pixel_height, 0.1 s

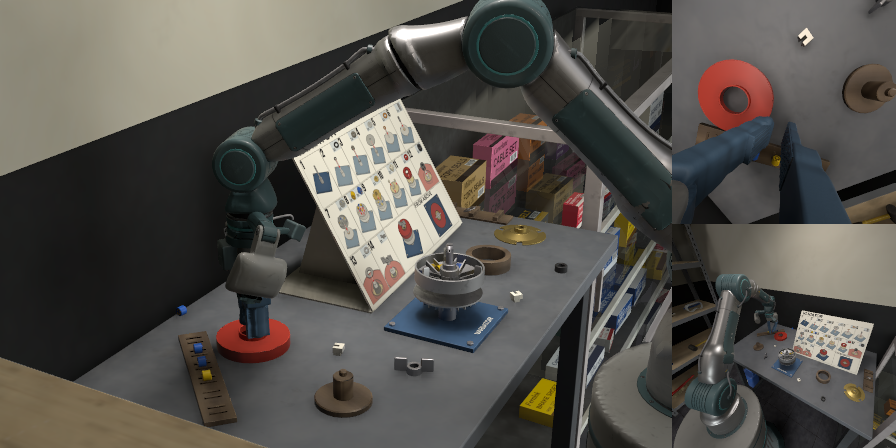R -121 648 1206, 2 100 -4, 34 -4 -94, 15. Base. Camera 719, 0 38 93, 100 1 0

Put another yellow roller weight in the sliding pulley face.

R222347055496504500500 B500500500
